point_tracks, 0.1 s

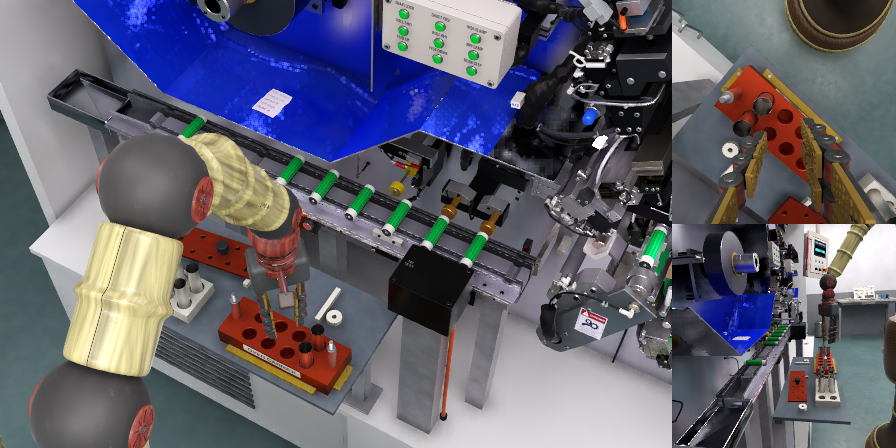R -86 157 1526, 2 63 78, -97 21 -15, 36. Base. Camera 1428, -2 -63 -78
0: (278.2, 274.9, 1.433)
1: (299.6, 313.4, 1.530)
2: (266.7, 321.0, 1.522)
base: (0.000, 0.000, 0.000)

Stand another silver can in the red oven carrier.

0: (247.6, 258.8, 1.453)
1: (270.4, 298.2, 1.549)
2: (237.7, 305.6, 1.541)
